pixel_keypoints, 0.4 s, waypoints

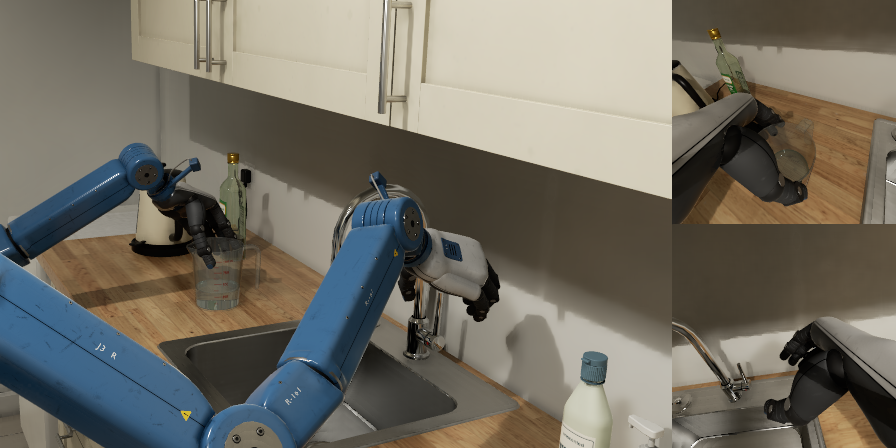R 177 115 1428, -8 55 83, 99 -5 12, 80, tips 21 16 176, 30 117 178, 6 117 178, -18 118 172, -39 121 155. L -265 64 1897, 40 91 13, -22 24 -95, 114, tips 21 -3 177, 30 -143 179, 5 -133 178, -18 -133 173, -39 -135 152. Camera 1589, 4 -97 -25

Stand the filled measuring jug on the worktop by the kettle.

R615545499572602499632596499t500500500i500500500m500500500r500500500l500500500 L361469500373553498395529502t500501500i500499500m500499500r500499500l500499500
